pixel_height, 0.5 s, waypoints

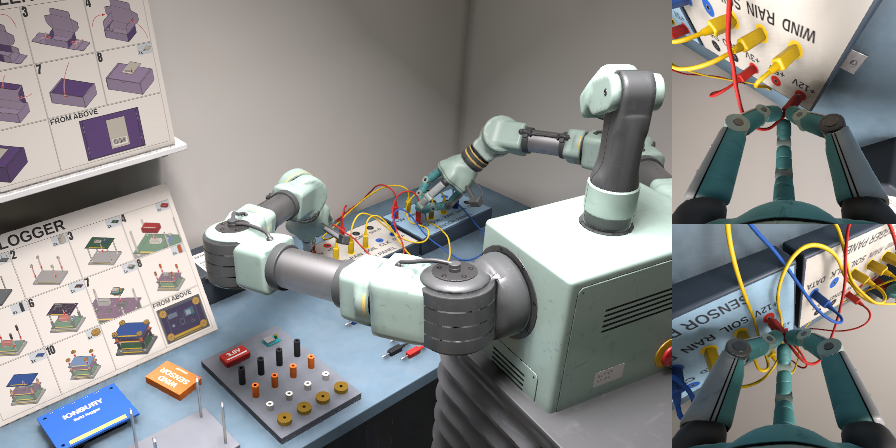R 201 818 1548, -65 76 8, -76 -65 2, 5, tips 0 -10 148, 10 5 147, -10 6 147. L -51 818 1413, 5 75 66, -9 66 -75, 6, tips 0 11 147, 10 -5 147, -9 -6 147. Base. Camera 910, 0 49 87, 100 0 0

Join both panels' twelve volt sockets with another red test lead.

R422204093500500500495t500509496i490495494m510494495 L311233092500500500494t500491495i489506493m512507493 B500500500
